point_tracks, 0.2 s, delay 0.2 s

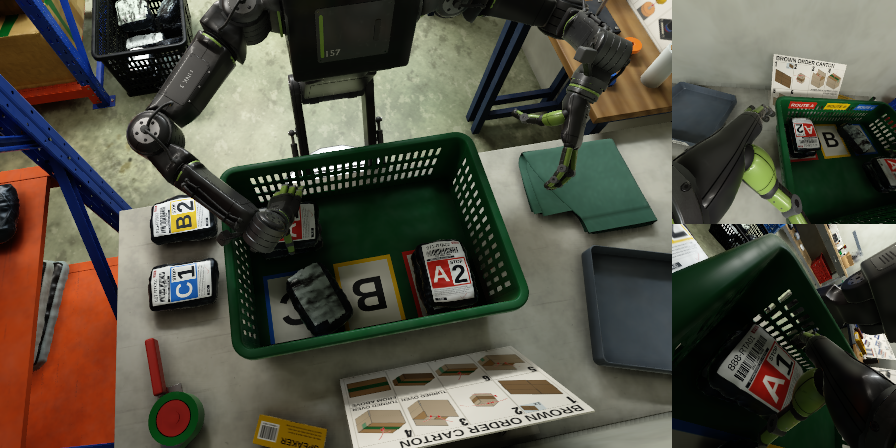R -110 0 1064, 27 39 88, -10 -90 42, 96, tips 15 -26 115, 21 122 113, 4 124 113, -12 124 110, -29 120 89. L 390 -148 897, -71 38 59, -30 -92 23, 96, tips 15 36 106, 22 -130 107, 4 -131 108, -12 -131 104, -31 -125 83. Base. Camera 1087, -1 -41 -91
0: (270.0, 201.8, 0.958)
1: (291.1, 244.8, 1.039)
2: (288.6, 201.9, 1.089)
3: (0.015, -0.026, 0.115)
4: (0.021, 0.122, 0.113)
5: (0.004, 0.124, 0.113)
6: (-0.012, 0.124, 0.110)
7: (-0.029, 0.120, 0.089)
10: (586.2, 120.3, 0.825)
11: (513.6, 126.1, 0.910)
12: (536.4, 176.1, 0.883)
13: (0.015, 0.036, 0.106)
14: (0.022, -0.130, 0.107)
15: (0.004, -0.131, 0.108)
16: (-0.012, -0.131, 0.104)
17: (-0.031, -0.125, 0.083)
base: (0.000, 0.000, 0.000)

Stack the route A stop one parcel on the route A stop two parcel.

0: (271.2, 206.8, 0.982)
1: (291.7, 248.5, 1.063)
2: (289.3, 206.4, 1.112)
3: (0.015, -0.030, 0.112)
4: (0.021, 0.123, 0.112)
5: (0.004, 0.124, 0.114)
6: (-0.013, 0.124, 0.110)
10: (586.2, 120.2, 0.825)
11: (513.6, 126.0, 0.910)
12: (536.4, 176.0, 0.883)
13: (0.015, 0.035, 0.107)
14: (0.021, -0.130, 0.107)
17: (-0.031, -0.126, 0.083)
